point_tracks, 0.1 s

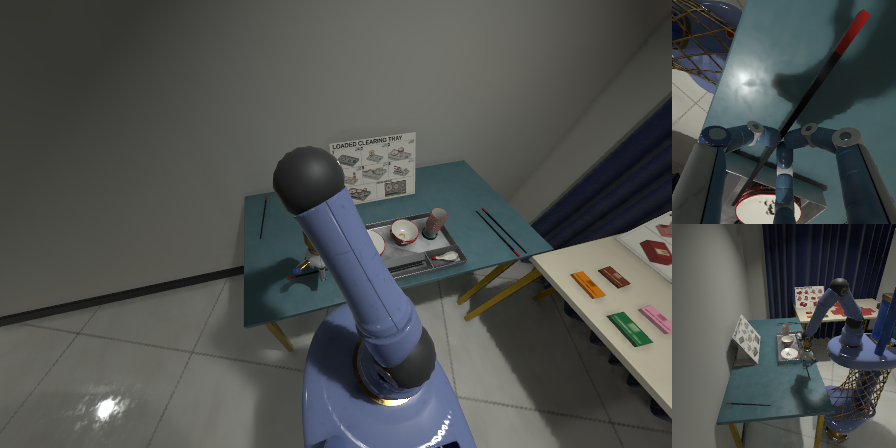R -57 167 822, 0 62 78, -25 -76 60, 4, tips 0 -13 133, 7 5 133, -7 5 133. Base. Camera 1601, 0 -63 -78
0: (317.5, 251.6, 0.728)
1: (320.3, 271.6, 0.815)
2: (318.9, 265.8, 0.829)
3: (0.000, -0.013, 0.133)
4: (0.007, 0.005, 0.133)
5: (-0.007, 0.005, 0.133)
base: (0.000, 0.000, 0.000)

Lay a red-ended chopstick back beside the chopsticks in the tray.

0: (336.1, 247.0, 0.726)
1: (336.9, 267.2, 0.813)
2: (335.4, 262.4, 0.825)
3: (0.000, -0.010, 0.132)
4: (0.007, 0.004, 0.131)
5: (-0.005, 0.003, 0.131)
